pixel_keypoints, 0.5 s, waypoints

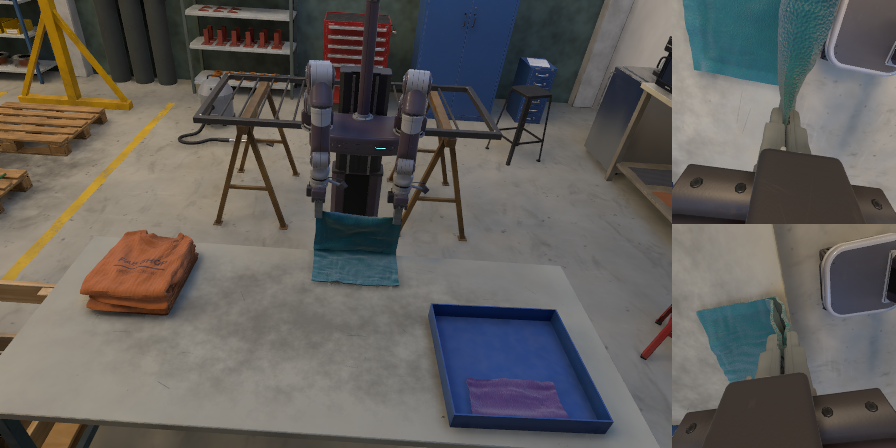R -66 -39 1693, -4 84 54, 4 -54 84, 8. L 228 -14 1687, -6 84 53, 5 -53 85, 5. Base. Camera 1952, 5 -81 -58

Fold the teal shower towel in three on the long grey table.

R481458486480500493481496487 L564468485559506487559511492 B500500500
